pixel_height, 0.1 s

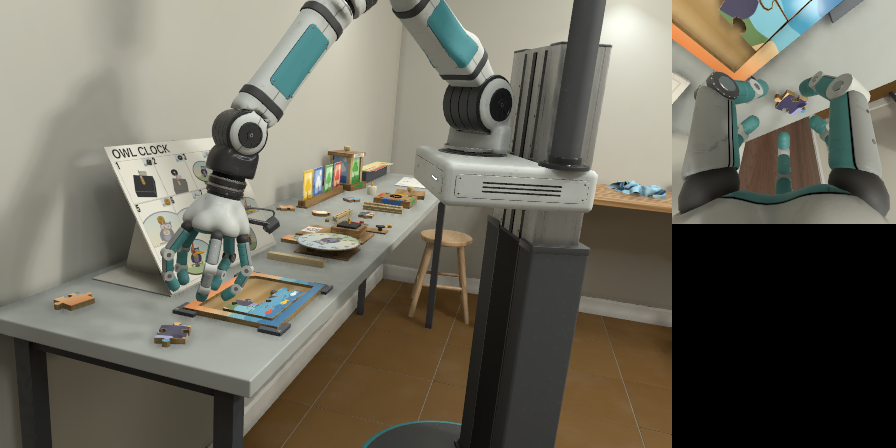R -198 313 836, -20 97 -14, -33 -21 -92, 69, tips 0 -42 146, 40 -13 146, 25 34 146, -25 34 147, -40 -13 147. Base. Camera 388, 1 23 97, 100 -6 0

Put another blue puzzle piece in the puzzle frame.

R195288071509466502500t500500500i500500500m500500500r500500499l500500499 B500500500
